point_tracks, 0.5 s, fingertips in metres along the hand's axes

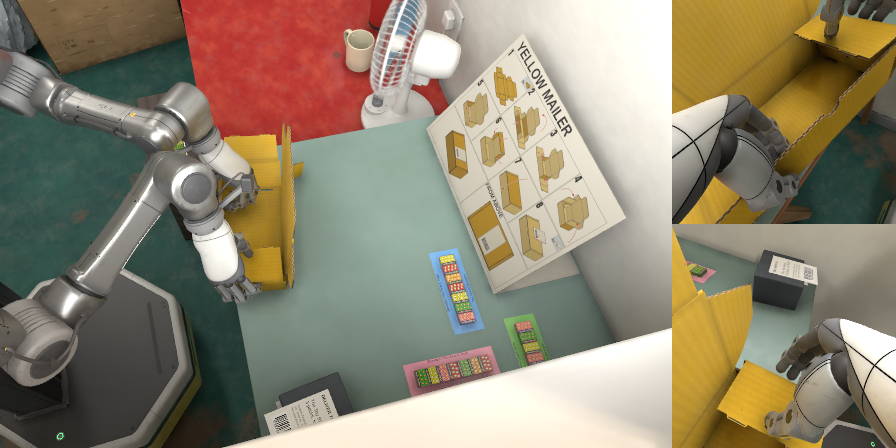R -158 84 1025, 23 24 94, 13 95 -28, 48, tips 13 19 134, 25 83 135, 7 83 135, -11 84 131. L -232 -43 1161, -27 57 77, -94 -32 -9, 14, tips 16 -34 132, 23 -59 130, 6 -70 132, -10 -81 130. Base. Camera 1823, 4 -46 -89
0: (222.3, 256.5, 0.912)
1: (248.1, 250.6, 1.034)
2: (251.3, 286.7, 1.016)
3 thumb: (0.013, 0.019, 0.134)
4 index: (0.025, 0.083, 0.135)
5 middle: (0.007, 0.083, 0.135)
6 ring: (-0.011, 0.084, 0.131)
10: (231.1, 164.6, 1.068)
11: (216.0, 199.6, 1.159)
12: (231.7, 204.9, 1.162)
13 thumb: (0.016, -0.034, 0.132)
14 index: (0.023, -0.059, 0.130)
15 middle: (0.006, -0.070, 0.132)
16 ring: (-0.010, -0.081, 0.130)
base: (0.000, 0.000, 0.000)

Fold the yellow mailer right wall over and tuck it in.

0: (223.7, 257.0, 0.913)
1: (249.1, 250.8, 1.036)
2: (252.4, 287.4, 1.017)
3 thumb: (0.013, 0.018, 0.135)
10: (235.7, 169.3, 1.082)
11: (216.5, 202.7, 1.170)
12: (234.3, 209.2, 1.175)
13 thumb: (0.015, -0.033, 0.133)
14 index: (0.025, -0.070, 0.134)
15 middle: (0.006, -0.072, 0.135)
16 ring: (-0.011, -0.069, 0.131)
